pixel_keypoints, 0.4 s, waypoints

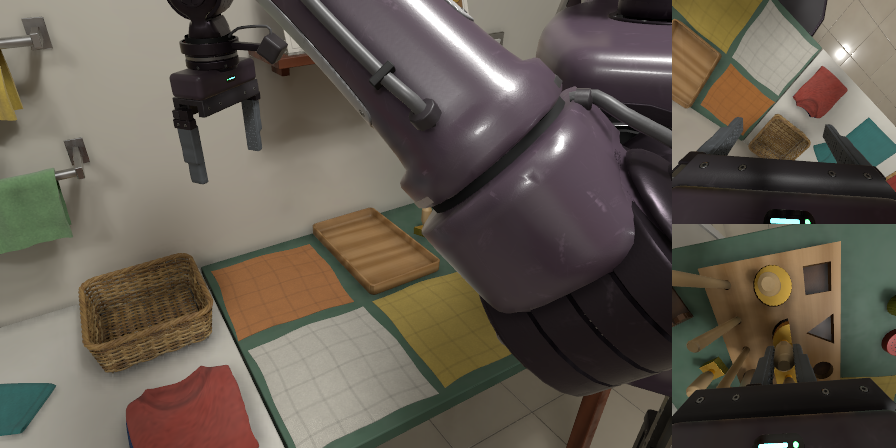R 414 -18 1093, 4 86 51, 40 45 -80, 24. L -146 -92 644, 4 86 51, -45 47 -76, 110. Base. Camera 648, -4 -86 -51

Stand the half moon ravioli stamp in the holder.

R684416504674485495680490512 L377263501
